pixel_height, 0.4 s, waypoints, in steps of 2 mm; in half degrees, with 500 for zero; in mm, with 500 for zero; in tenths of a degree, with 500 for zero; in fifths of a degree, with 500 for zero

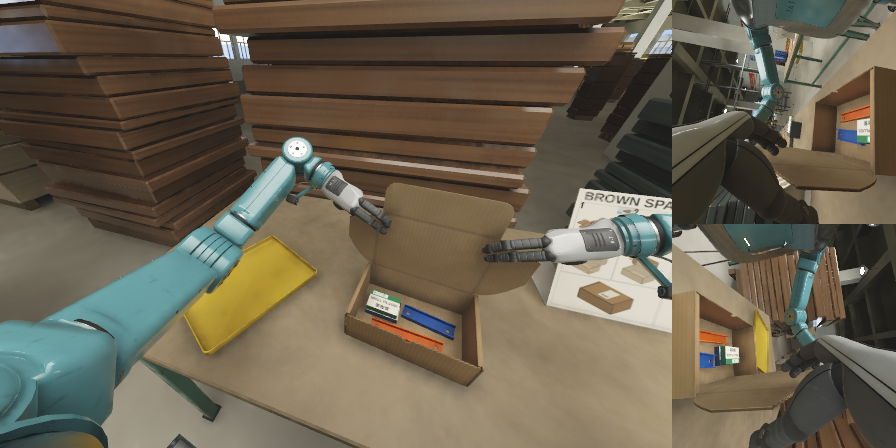R 335 308 310, -35 75 56, -94 -28 -21, 82, tips 15 -1 125, 21 95 126, 4 97 125. L 80 308 425, 65 75 10, -46 29 84, 80, tips 15 1 125, 21 -95 126, 4 -94 125. Base. Head 24 37. Camera 1336, 0 60 80, 100 0 0

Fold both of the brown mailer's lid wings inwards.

R508258514490531502491t500508500i500495500m500495500 L369224514493469507498t500499500i500501500m501500500 B500500500
